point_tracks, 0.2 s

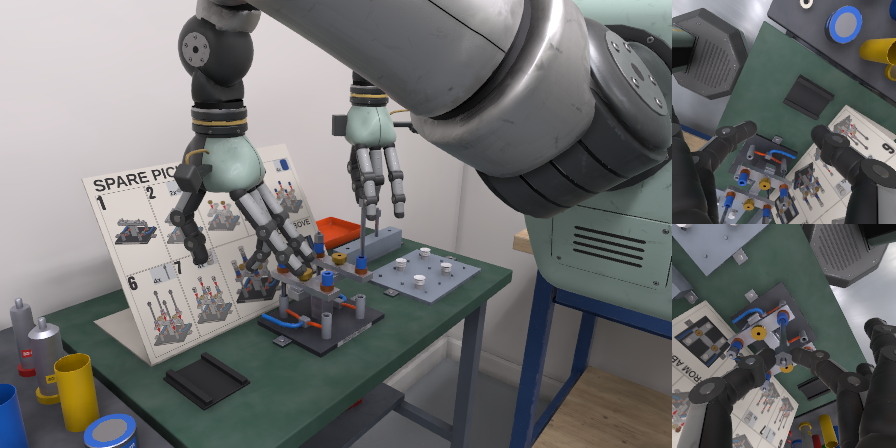R 47 -44 832, -2 95 32, 34 30 -89, 10, tips 0 -16 144, 23 78 145, 0 13 146, -23 78 145. L -131 37 614, -3 94 33, -96 -11 24, 50, tips 0 35 145, 23 -99 133, 0 -33 147, -23 -96 135. Base. Camera 463, 2 -94 -33
0: (367.2, 120.8, 0.794)
1: (360.3, 193.3, 0.846)
2: (367.7, 198.1, 0.819)
3: (0.000, -0.016, 0.144)
4: (0.023, 0.078, 0.145)
5: (0.000, 0.013, 0.146)
6: (-0.023, 0.078, 0.145)
10: (220.6, 155.4, 0.574)
11: (199.2, 250.7, 0.622)
12: (252.3, 258.1, 0.606)
13: (0.000, 0.035, 0.145)
14: (0.023, -0.099, 0.133)
15: (0.000, -0.033, 0.147)
16: (-0.023, -0.096, 0.135)
base: (0.000, 0.000, 0.000)

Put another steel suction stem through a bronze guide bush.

0: (366.8, 123.9, 0.795)
1: (361.2, 197.0, 0.842)
2: (366.1, 200.2, 0.824)
3: (0.000, -0.007, 0.141)
5: (0.000, -0.001, 0.139)
6: (-0.023, 0.077, 0.145)
10: (220.5, 155.5, 0.574)
11: (198.8, 250.7, 0.623)
12: (252.5, 258.2, 0.606)
14: (0.023, -0.104, 0.128)
16: (-0.023, -0.100, 0.132)
